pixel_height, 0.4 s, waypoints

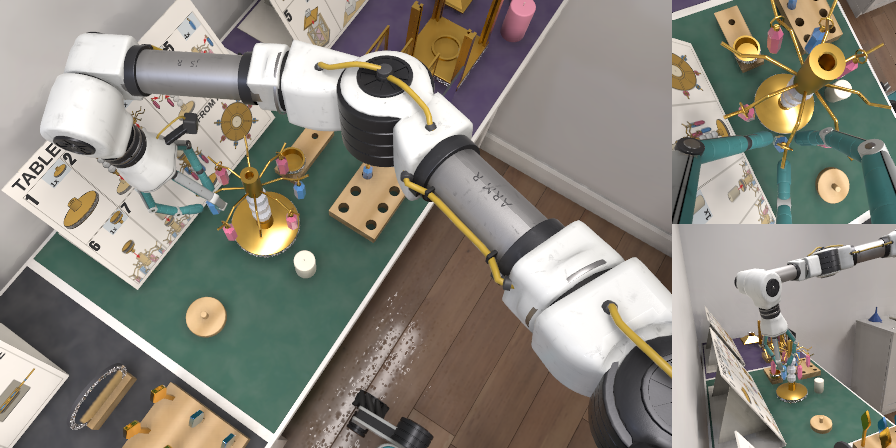R -210 912 368, 32 95 2, 2 2 -100, 27, tips 0 -21 200, 17 10 200, -17 10 199. Base. Camera 1078, -1 94 34, 100 1 0

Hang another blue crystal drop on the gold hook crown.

R197182231499494501503t500499500i501501500m498501501 B500500500
